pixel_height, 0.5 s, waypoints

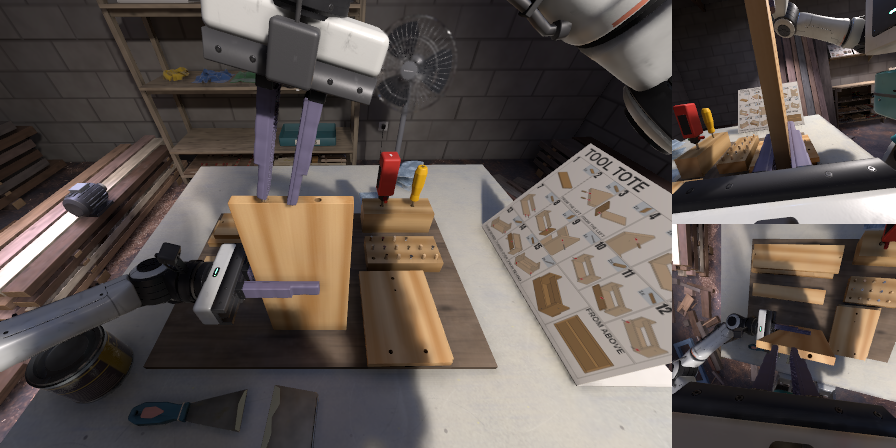R -65 169 242, -25 97 0, 97 25 -1, 22. L -38 355 244, 100 0 0, 0 0 -100, 15. Base. Head 0 43. Camera 529, 0 68 73, 100 0 0

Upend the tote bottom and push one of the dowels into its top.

R287162387499509499500 L312281172500500501485 B500500500 E501500
